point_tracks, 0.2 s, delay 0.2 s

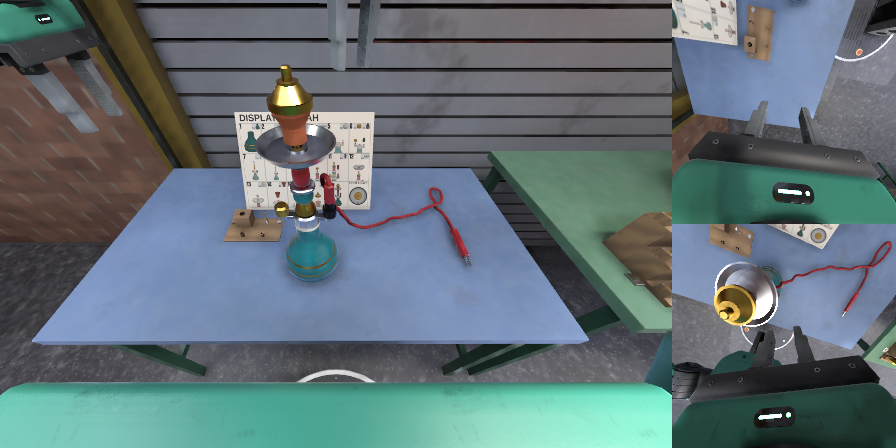R 20 -212 283, -1 67 74, 87 -36 34, 28. L -358 -164 336, 1 67 75, -1 75 -67, 46. Base. Head 0 48. Camera 542, 0 -67 -75
0: (359.1, -115.0, 0.194)
1: (334.1, 57.3, 0.275)
2: (366.0, 53.1, 0.291)
10: (9.4, 1.9, 0.247)
11: (80.1, 123.9, 0.314)
12: (111.7, 105.2, 0.359)
base: (0.000, 0.000, 0.000)
head: (-0.001, 0.838)

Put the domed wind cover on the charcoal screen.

0: (464.5, -78.4, 0.207)
1: (411.3, 75.4, 0.289)
2: (437.7, 70.4, 0.305)
10: (8.8, 2.3, 0.247)
11: (79.4, 124.1, 0.315)
12: (111.2, 105.5, 0.359)
